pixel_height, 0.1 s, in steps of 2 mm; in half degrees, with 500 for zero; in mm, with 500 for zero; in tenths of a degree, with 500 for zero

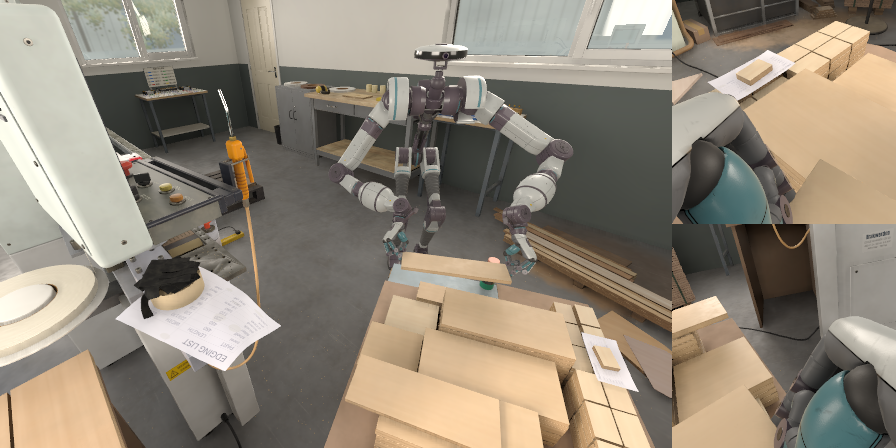R 277 884 1125, 29 75 -59, -90 1 -43, 0, tips 30 55 100, 25 62 154, 8 55 93. L 726 880 1001, -44 88 -18, -60 -14 79, 0, tips 29 -55 100, 25 -64 155, 9 -55 93. Base. Camera 1461, -1 52 85, 100 3 0

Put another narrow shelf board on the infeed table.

R403257289499497498500t500500500i510466483m500500500 L504271290500503502500t500500500i507537481m500501501 B509489489
